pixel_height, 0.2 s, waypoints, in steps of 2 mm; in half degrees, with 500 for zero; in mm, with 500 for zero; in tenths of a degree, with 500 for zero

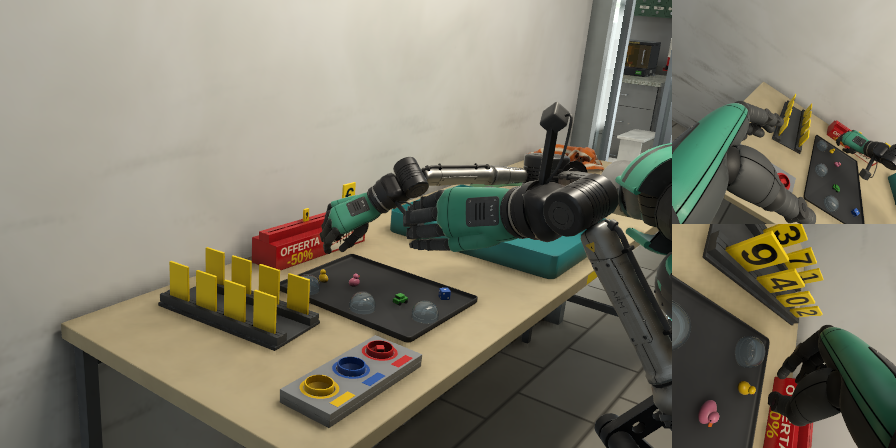R 29 534 1420, -25 83 50, -90 0 -43, 8, tips 15 31 124, 15 63 126, 7 44 74, -10 40 66, -22 39 60. L 177 290 920, 7 43 90, 100 -5 -5, 96, tips 15 12 123, 21 -106 124, 4 -106 125, -13 -107 122, -28 -104 102. Base. Camera 1480, 2 32 95, 100 -5 0

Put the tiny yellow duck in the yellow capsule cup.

R334245473501500500501t500500500i500499500m500500499l500500500 L457213595 B500500500
